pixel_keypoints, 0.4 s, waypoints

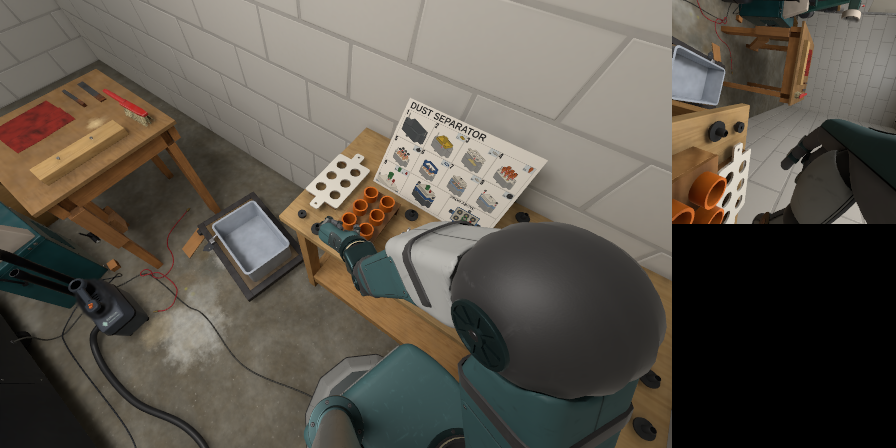R 18 0 728, 28 -37 89, -94 -30 18, 37, tips 15 11 124, 15 82 125, 6 43 74. Base. Head 54 61. Camera 823, 0 -49 -87

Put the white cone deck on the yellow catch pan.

R492528500515502501498495499t500499500i500501500m500500500 B500500525 E500500
